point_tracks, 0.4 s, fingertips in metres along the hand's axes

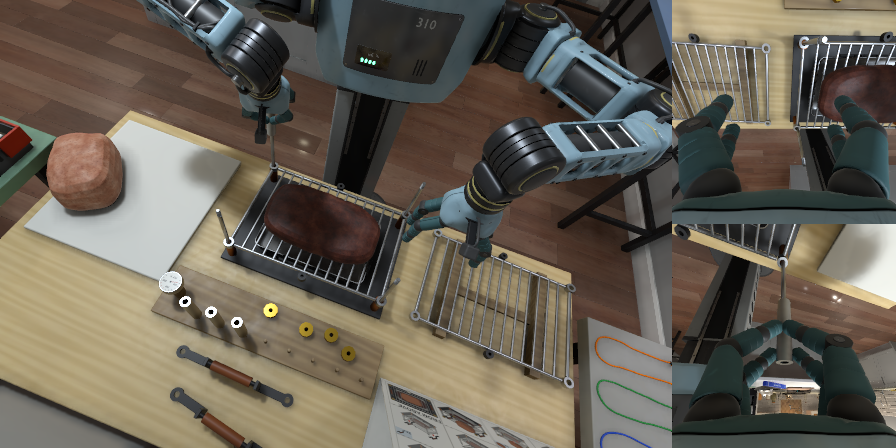R -132 -225 658, -12 -2 99, -99 -6 -12, 0, tips 19 -8 129, 19 6 128, -19 16 131, -19 -15 131. L 186 28 579, -14 49 86, -93 -35 5, 105, tips 18 61 131, 19 -61 131, -19 -61 131, -19 61 131. Base. Camera 744, 13 -48 -87
0: (262.5, 85.9, 0.539)
1: (273.5, 110.0, 0.659)
2: (263.2, 109.0, 0.657)
3 thumb: (0.019, -0.008, 0.129)
4 index: (0.019, 0.006, 0.128)
5 middle: (-0.019, 0.016, 0.131)
6 ring: (-0.019, -0.015, 0.131)
10: (477.1, 202.1, 0.475)
11: (408.0, 226.5, 0.582)
12: (476.1, 252.2, 0.576)
13 thumb: (0.018, 0.061, 0.131)
14 index: (0.019, -0.061, 0.131)
15 middle: (-0.019, -0.061, 0.131)
16 ring: (-0.019, 0.061, 0.131)
base: (0.000, 0.000, 0.000)

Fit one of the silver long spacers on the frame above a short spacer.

0: (265.5, 123.9, 0.611)
1: (274.9, 139.4, 0.731)
2: (265.6, 138.6, 0.729)
4 index: (0.019, 0.005, 0.128)
5 middle: (-0.019, 0.008, 0.128)
6 ring: (-0.019, -0.007, 0.128)
10: (476.9, 202.3, 0.475)
11: (407.9, 226.7, 0.582)
12: (476.0, 252.3, 0.576)
15 middle: (-0.019, -0.060, 0.131)
16 ring: (-0.019, 0.060, 0.131)
